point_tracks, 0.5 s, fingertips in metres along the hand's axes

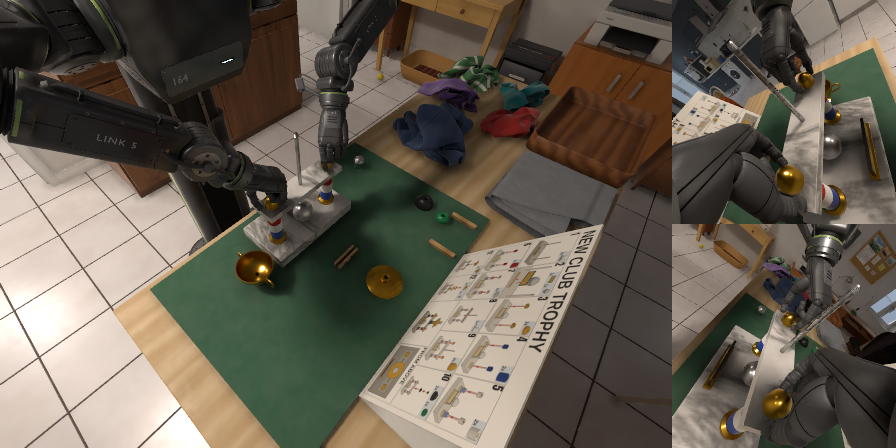R -135 -47 639, -4 61 79, 85 -40 34, 22, tips 13 15 105, 13 63 105, 5 36 62, -8 34 55, -18 33 49. L -23 -149 720, -4 60 80, 4 -80 60, 23, tips 13 -15 104, 12 -64 105, 6 -36 62, -8 -34 55, -18 -33 50. Base. Camera 657, 3 -61 -79
0: (260.8, 154.8, 0.544)
1: (260.3, 204.1, 0.632)
2: (279.0, 196.6, 0.646)
3 thumb: (0.013, 0.015, 0.105)
4 index: (0.013, 0.063, 0.105)
5 middle: (0.005, 0.036, 0.062)
6 ring: (-0.008, 0.034, 0.055)
7 little: (-0.018, 0.033, 0.049)
10: (325.8, 113.6, 0.624)
11: (325.7, 153.1, 0.732)
12: (324.6, 165.4, 0.707)
13 thumb: (0.013, -0.015, 0.104)
14 index: (0.012, -0.064, 0.105)
15 middle: (0.006, -0.036, 0.062)
16 ring: (-0.008, -0.034, 0.055)
17 little: (-0.018, -0.033, 0.050)
base: (0.000, 0.000, 0.000)

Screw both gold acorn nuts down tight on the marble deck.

0: (259.8, 155.1, 0.543)
1: (265.8, 208.1, 0.626)
2: (272.6, 193.3, 0.651)
5 middle: (0.006, 0.036, 0.062)
10: (325.4, 114.2, 0.623)
11: (318.6, 155.2, 0.727)
12: (331.1, 164.6, 0.710)
